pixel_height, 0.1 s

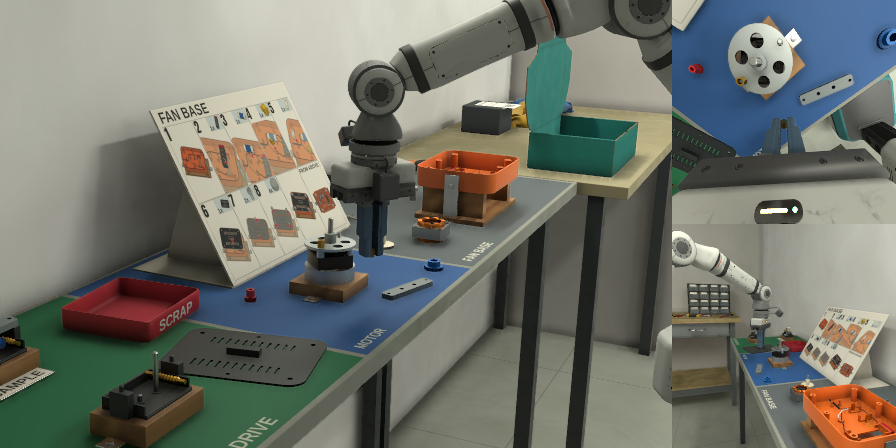R 59 411 1397, 0 100 0, 88 0 48, 8. Camera 498, 1 26 97, 100 -2 0

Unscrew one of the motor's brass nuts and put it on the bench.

R379276051500513500492
